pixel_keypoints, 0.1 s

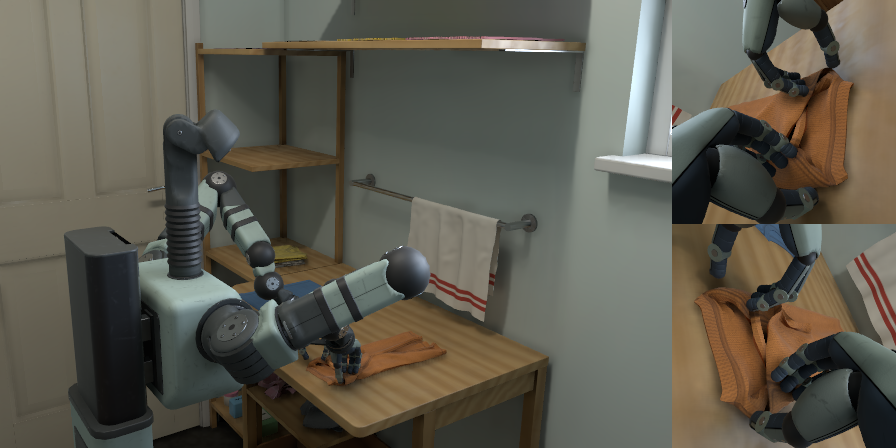R 16 338 1478, 2 95 32, 33 -31 89, 30, tips 12 18 105, 18 61 105, 3 61 105, -11 61 102. L -50 313 1557, 8 97 24, -99 5 14, 30, tips 12 -18 104, 17 -60 105, 4 -60 105, -11 -61 102. Base. Camera 726, 1 -97 -25

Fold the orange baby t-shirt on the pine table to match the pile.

R505653501503732501510716501t500500500i500499500m500499500r500499500 L474627501468697501488696501t500500500i500500500m500500500r500500500 B500500500
